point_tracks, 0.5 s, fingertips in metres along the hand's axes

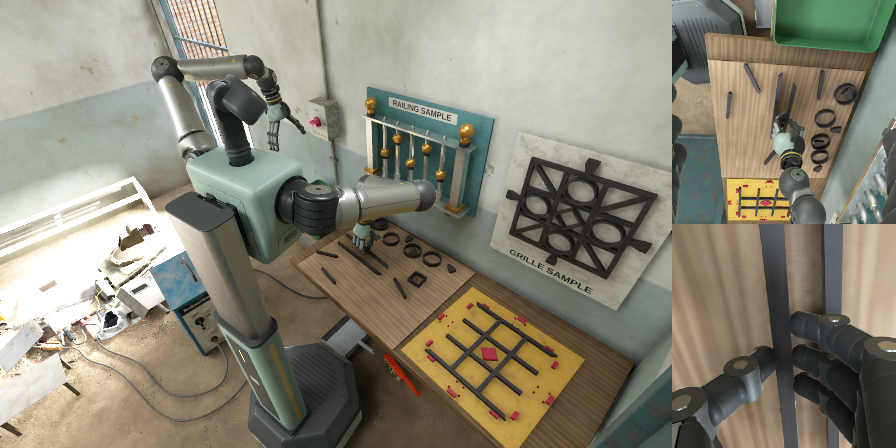R 129 102 1448, 10 77 63, -80 44 -41, 7, tips 0 -13 145, 23 12 146, 0 12 146, -23 12 146. L -190 -342 1359, 27 79 55, 73 -54 42, 126, tips 0 76 145, 23 -74 147, 0 -74 147, -23 -74 147. Base. Camera 1058, -10 -77 -63
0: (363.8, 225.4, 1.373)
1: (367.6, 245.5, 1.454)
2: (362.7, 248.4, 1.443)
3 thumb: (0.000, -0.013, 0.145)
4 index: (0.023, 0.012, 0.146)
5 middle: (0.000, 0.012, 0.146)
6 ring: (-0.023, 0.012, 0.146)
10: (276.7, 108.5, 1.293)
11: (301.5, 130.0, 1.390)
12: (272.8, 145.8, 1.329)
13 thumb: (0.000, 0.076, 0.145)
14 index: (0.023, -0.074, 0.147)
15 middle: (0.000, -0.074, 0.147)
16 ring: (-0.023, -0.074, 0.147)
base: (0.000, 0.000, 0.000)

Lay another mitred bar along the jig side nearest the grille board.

0: (386.6, 239.3, 1.277)
1: (389.2, 261.2, 1.353)
2: (384.4, 262.2, 1.351)
3 thumb: (0.000, 0.000, 0.138)
4 index: (0.023, 0.006, 0.144)
5 middle: (0.000, 0.005, 0.144)
6 ring: (-0.023, 0.006, 0.144)
10: (277.0, 108.5, 1.291)
11: (301.8, 130.0, 1.388)
12: (273.1, 145.8, 1.327)
